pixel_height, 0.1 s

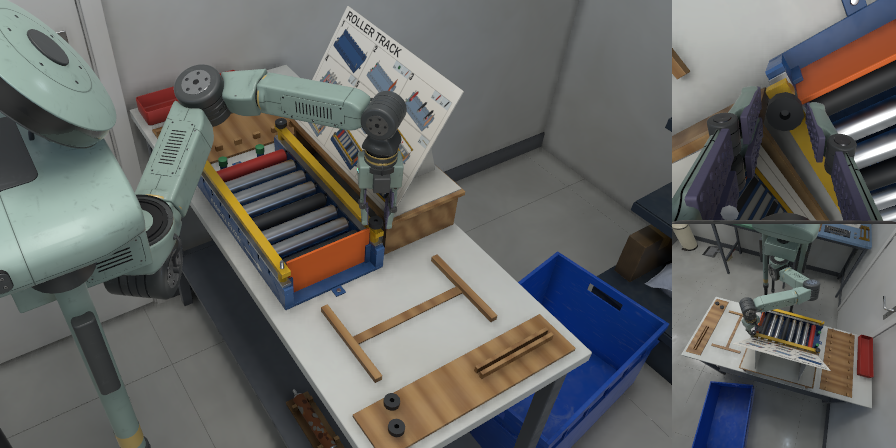R 96 938 1025, 0 100 0, -100 0 -4, 35. Base. Camera 1076, 1 68 73, 100 -1 0

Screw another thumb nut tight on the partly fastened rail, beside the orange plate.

R376215136500442500500 B500500500
